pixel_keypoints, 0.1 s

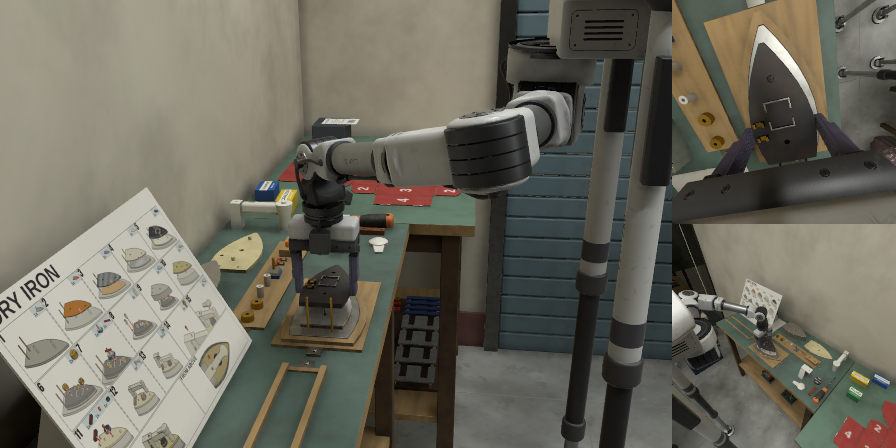R -16 105 1220, 3 93 36, 98 4 -18, 82. Base. Camera 1399, -3 -93 -36

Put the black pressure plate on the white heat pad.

R487490499463587499516591500 B500500500
